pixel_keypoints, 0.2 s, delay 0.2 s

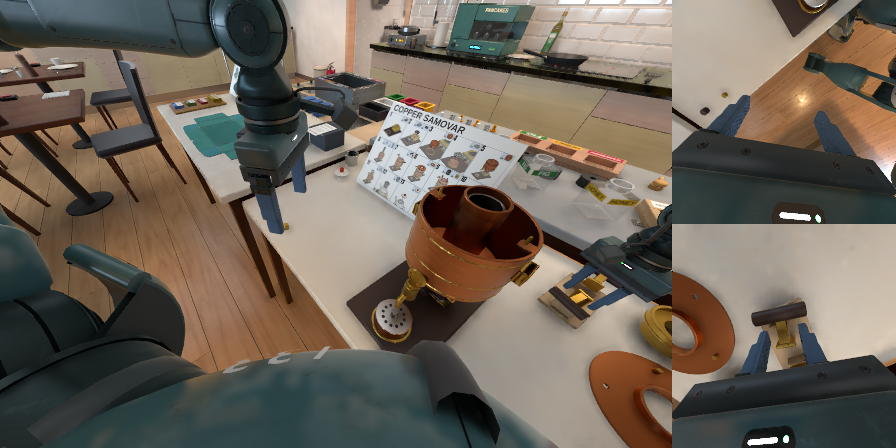R 526 149 476, -11 73 67, -32 -67 67, 40. L -74 -32 351, 0 71 70, -23 68 -70, 90. Base. Head 22 45. Camera 506, 0 -71 -70

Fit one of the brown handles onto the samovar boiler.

R795557522755626520726590518 L437351499
